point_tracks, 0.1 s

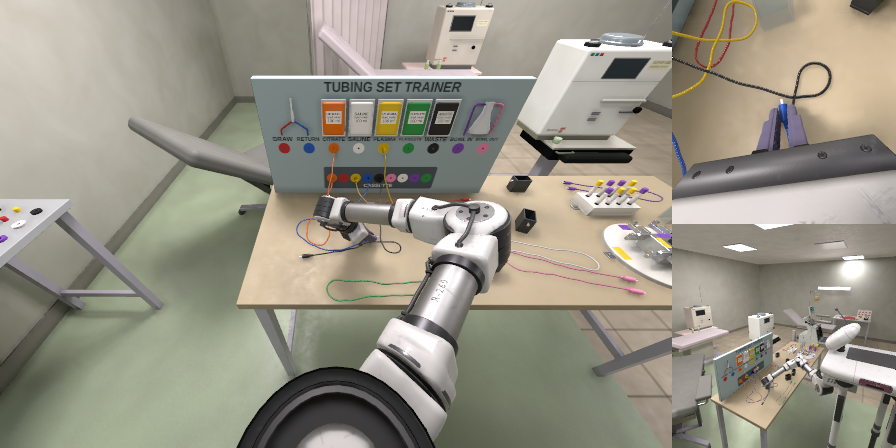R 117 42 809, 63 35 70, 37 66 -66, 11. Base. Head 0 45. Camera 624, 0 -71 -71
0: (349.0, 222.9, 0.725)
1: (368.1, 232.4, 0.819)
2: (372.5, 238.9, 0.798)
base: (0.000, 0.000, 0.000)
head: (0.001, 0.786)

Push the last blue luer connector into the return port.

0: (348.6, 211.7, 0.690)
1: (368.7, 224.1, 0.782)
2: (371.8, 228.2, 0.769)
head: (0.003, 0.786)
